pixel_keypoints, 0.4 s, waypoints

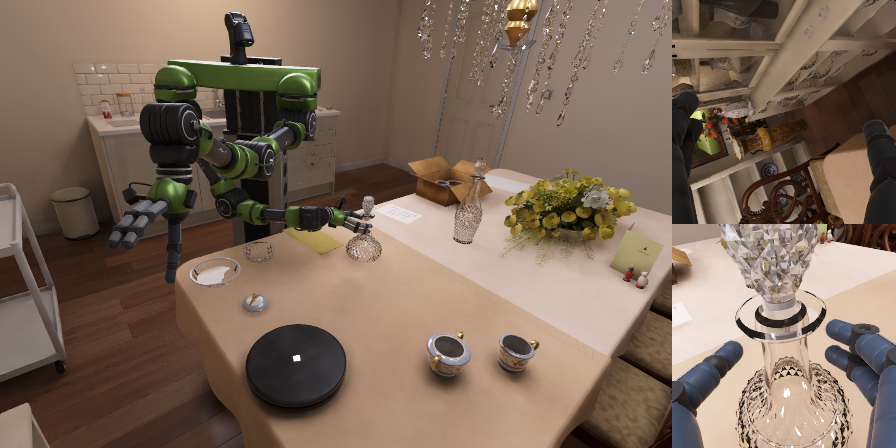R 108 -3 1323, 94 22 27, 15 45 -88, 66, tips 0 -42 145, 12 41 147, -12 41 147. L -303 57 569, -9 88 -47, 6 47 88, 126, tips 0 75 145, 12 -74 147, -12 -74 147. Camera 735, 5 -89 -45

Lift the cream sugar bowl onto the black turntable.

R492484495519487499524504491t500500500i500500500m500500500 L337458500
